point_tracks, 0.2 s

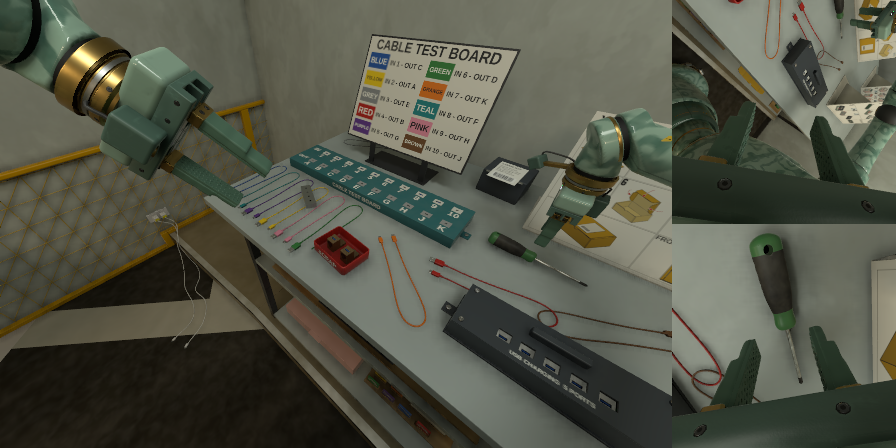R 448 20 542, 1 74 67, 69 -49 53, 46. L -103 -49 287, 71 53 47, 71 -49 -51, 52. Base. Camera 466, 0 -74 -68
0: (581.0, 185.4, 0.461)
1: (540.9, 240.8, 0.524)
2: (548.8, 224.8, 0.559)
10: (127.4, 99.3, 0.230)
11: (261.1, 160.2, 0.268)
12: (227.9, 196.9, 0.305)
base: (0.000, 0.000, 0.000)

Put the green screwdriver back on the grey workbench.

0: (587.1, 176.8, 0.450)
1: (545.5, 234.6, 0.513)
2: (553.2, 218.8, 0.548)
10: (127.6, 99.4, 0.231)
11: (261.2, 160.2, 0.269)
12: (227.9, 196.9, 0.306)
